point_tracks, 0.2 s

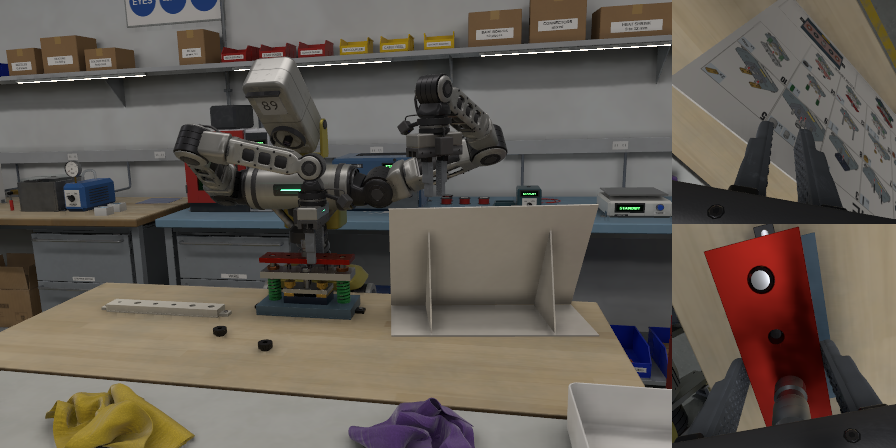R -48 73 1373, 4 98 19, -24 19 -95, 59. L 209 -71 1229, 4 98 19, 90 -12 42, 19. Base. Camera 467, -4 -98 -19
0: (312.2, 203.9, 1.351)
1: (318.9, 250.0, 1.411)
2: (310.0, 258.1, 1.336)
10: (433.3, 132.2, 1.207)
11: (441.4, 188.7, 1.237)
12: (426.0, 190.4, 1.221)
base: (0.000, 0.000, 0.000)

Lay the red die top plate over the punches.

0: (312.4, 205.1, 1.351)
1: (318.5, 251.7, 1.407)
2: (310.6, 258.8, 1.341)
10: (433.3, 132.1, 1.207)
11: (441.4, 188.5, 1.238)
12: (426.0, 190.3, 1.221)
